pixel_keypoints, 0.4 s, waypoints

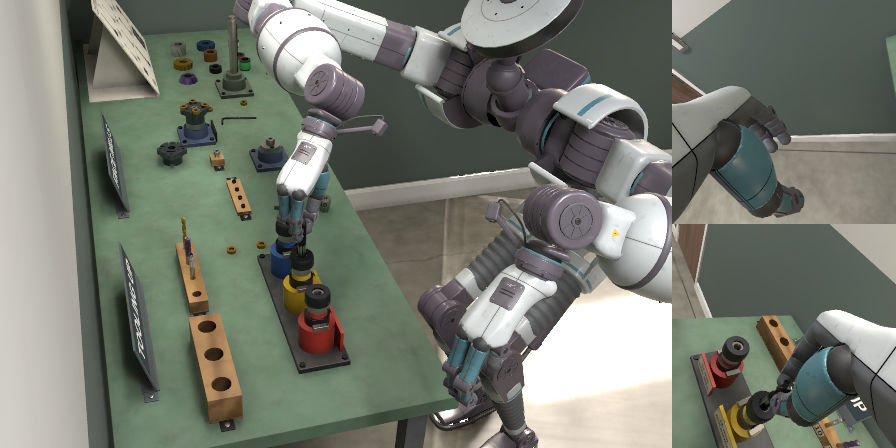R -63 9 1463, -8 85 52, -53 41 -74, 3, tips 22 40 153, 24 71 155, 9 56 78. L 202 211 1144, -4 82 57, 65 -41 64, 62, tips 21 -17 154, 34 -99 155, 9 -99 155. Camera 1851, 4 -82 -57

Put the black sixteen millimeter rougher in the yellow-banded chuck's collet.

R468425504467509502462515505t501512497i502489497m500500500 L653625500657698501624746499t500501500i500500500m500500500
